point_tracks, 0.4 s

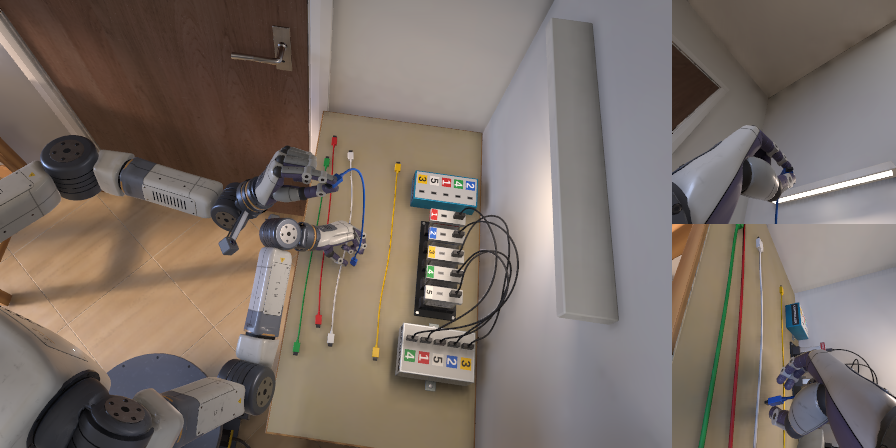R 36 75 1244, 45 66 60, 72 -67 19, 32, tips 15 24 124, 24 70 125, 6 70 125, -10 40 66, -21 39 59. L -11 -67 822, 98 9 -19, 10 61 78, 0, tips 16 -37 125, 17 -55 126, 7 -45 62, -10 -43 56, -22 -42 51. Base. Camera 2000, 4 -40 -91
0: (327.0, 221.2, 1.173)
1: (342.2, 261.1, 1.239)
2: (357.4, 246.8, 1.249)
3: (0.015, 0.024, 0.124)
4: (0.024, 0.070, 0.125)
5: (0.006, 0.070, 0.125)
6: (-0.010, 0.040, 0.066)
7: (-0.021, 0.039, 0.059)
10: (257.3, 176.4, 0.845)
11: (328.8, 185.7, 0.830)
12: (327.4, 177.3, 0.814)
13: (0.016, -0.037, 0.125)
14: (0.017, -0.055, 0.126)
15: (0.007, -0.045, 0.062)
16: (-0.010, -0.043, 0.056)
17: (-0.022, -0.042, 0.051)
base: (0.000, 0.000, 0.000)

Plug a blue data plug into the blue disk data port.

0: (318.5, 210.5, 1.164)
1: (338.1, 252.9, 1.219)
2: (351.0, 237.6, 1.236)
4: (0.023, 0.070, 0.125)
5: (0.006, 0.069, 0.125)
7: (-0.021, 0.039, 0.060)
10: (257.3, 176.5, 0.844)
11: (328.8, 185.8, 0.829)
12: (327.4, 177.4, 0.814)
13: (0.018, -0.060, 0.116)
14: (0.020, -0.034, 0.116)
15: (0.006, -0.045, 0.063)
16: (-0.011, -0.042, 0.056)
